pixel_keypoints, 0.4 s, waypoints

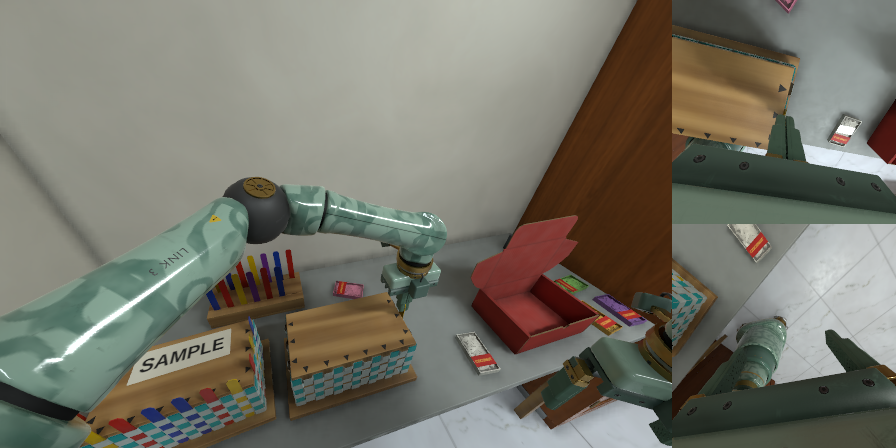R 357 251 296, 0 84 55, 95 16 -25, 110. L 157 190 529, 0 84 55, 97 -14 21, 0. Base. Camera 1410, 0 -84 -55

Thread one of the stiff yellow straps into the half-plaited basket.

R843716500 L574566509567620507562622509 B500500500
